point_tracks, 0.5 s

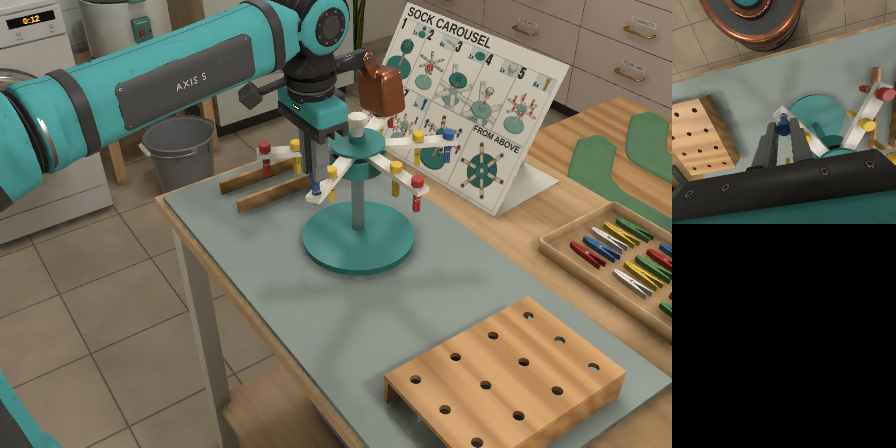R -30 -80 1018, 2 80 60, -55 -50 67, 17. Camera 807, -3 -79 -61
0: (310.2, 91.9, 0.946)
1: (320.9, 173.3, 1.005)
2: (307.2, 161.8, 1.031)

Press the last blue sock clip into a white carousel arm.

0: (310.9, 113.3, 0.965)
1: (318.4, 189.1, 1.031)
2: (311.1, 182.7, 1.045)
